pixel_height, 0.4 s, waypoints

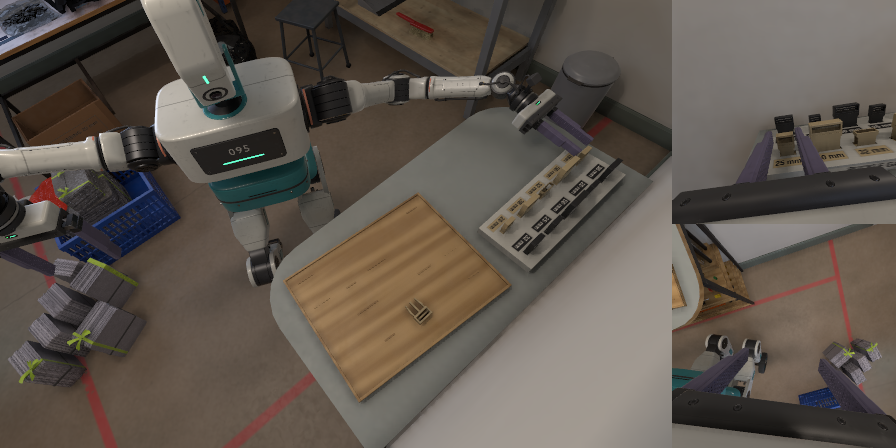R -588 601 289, 0 100 0, -97 0 -23, 128. L 556 760 628, 64 18 -75, -76 1 -65, 40. Base. Camera 833, -9 87 49, 99 11 0

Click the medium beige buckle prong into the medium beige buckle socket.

R081259232 L571143108508500507507 B500500500
